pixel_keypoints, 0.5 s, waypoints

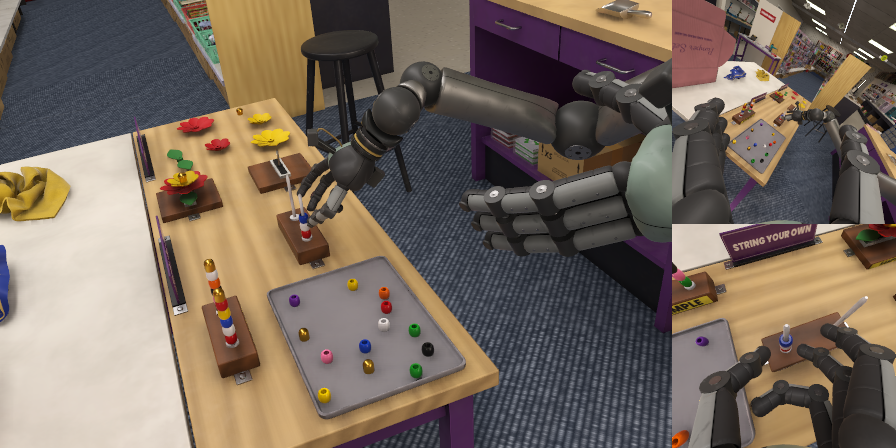R -39 -23 1137, -58 68 44, -4 -57 82, 30, tips 0 -25 145, 23 49 147, 0 23 146, -23 -22 98. L 161 -57 495, -61 -22 76, 60 -75 27, 126, tips 0 76 145, 23 -74 147, 0 -74 147, -23 -74 147. Base. Camera 668, -12 -84 -53

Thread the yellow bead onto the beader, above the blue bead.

R576486440527571420520547419t500500500i500500500m500500500r500500500 L863425500753293500656493499 B500500500
